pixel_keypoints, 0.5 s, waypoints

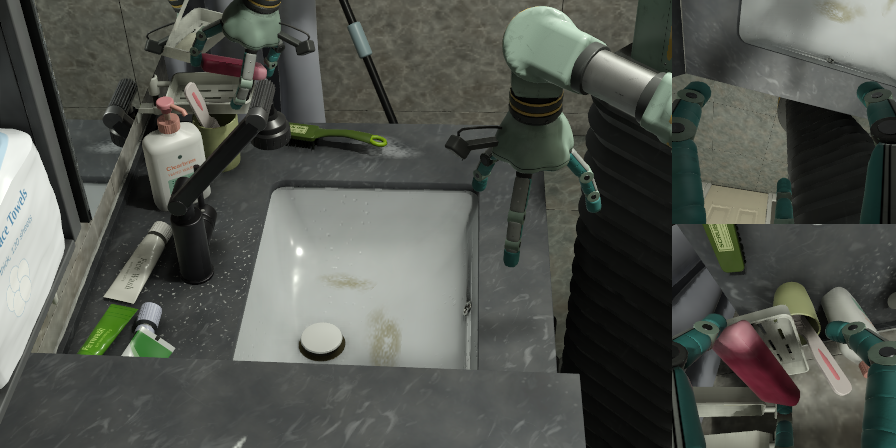R -160 -230 1720, -32 66 68, -74 27 -61, 108, tips 0 -68 146, 46 26 147, -56 33 146. L 233 -14 1329, 6 76 65, -63 -47 61, 142, tips 0 82 147, 71 -41 147, -71 -41 147. Camera 1909, -6 -76 -65

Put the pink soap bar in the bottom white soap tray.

R381210508402283504347317516t501513501i494497500m513487501 L695362500642437500740530500
